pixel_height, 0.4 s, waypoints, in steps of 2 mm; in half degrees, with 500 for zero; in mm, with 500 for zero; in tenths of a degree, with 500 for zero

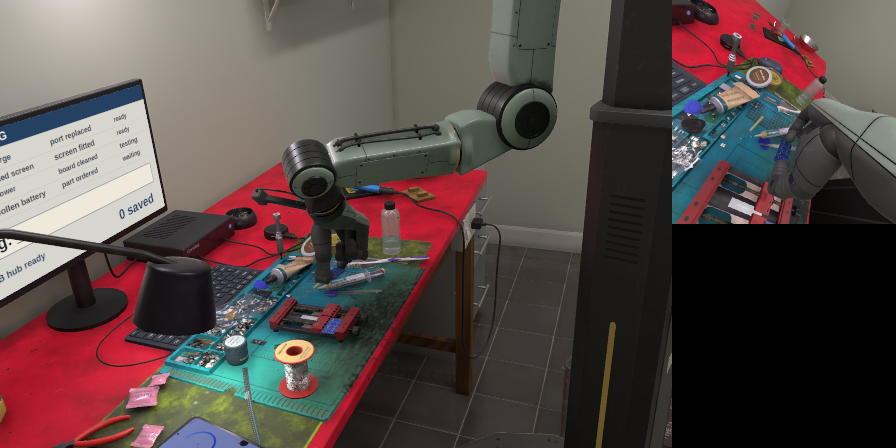R -39 524 980, -5 100 -7, 43 8 90, 21, tips 22 28 128, 23 83 130, 8 53 81, -13 49 72. Base. Camera 1335, -3 40 92, 100 8 0

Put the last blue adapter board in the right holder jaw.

R341305393499493499498t500501499i500497499m500500500r500500500
